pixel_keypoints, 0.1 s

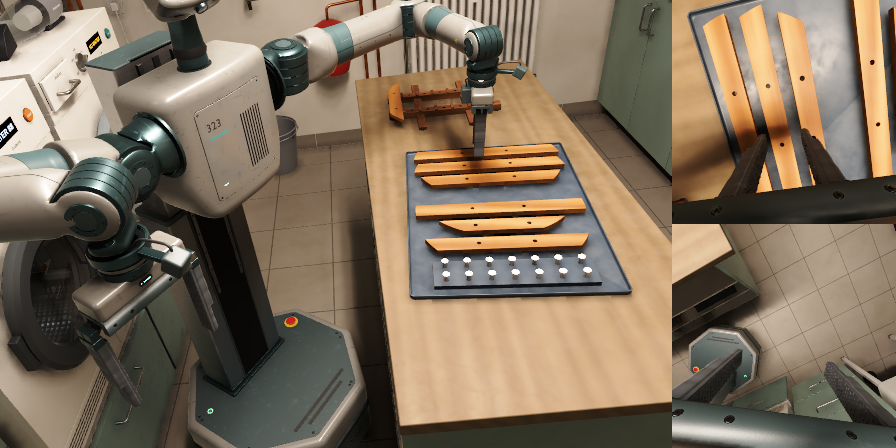R -220 177 720, 12 79 61, -56 56 -62, 128. L 359 -198 1352, 11 79 60, -16 61 -78, 52. Base. Camera 791, -12 -79 -60

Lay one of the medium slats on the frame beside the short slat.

R306602500374641500293759500 L655339477654416478651393479 B500500500
